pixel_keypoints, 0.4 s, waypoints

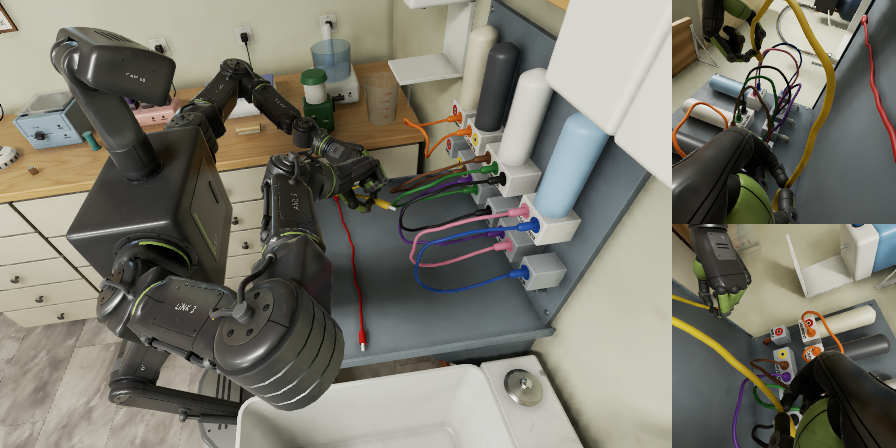R 81 -46 709, 64 55 53, 41 -83 38, 0, tips 18 35 107, 19 51 108, 7 46 63, -10 43 55, -22 42 51. L 89 -106 933, 77 53 36, -30 -20 93, 0, tips 18 -35 107, 19 -51 108, 7 -45 62, -10 -43 55, -22 -42 51. Base. Camera 676, -9 -69 -72

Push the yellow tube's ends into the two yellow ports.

R503389505540450513543437513t501511494i502491494m500500500r500500500l501500500 L500392507534436497537437488t501490495i502510493m500500499r500501501l500500500 B500500500
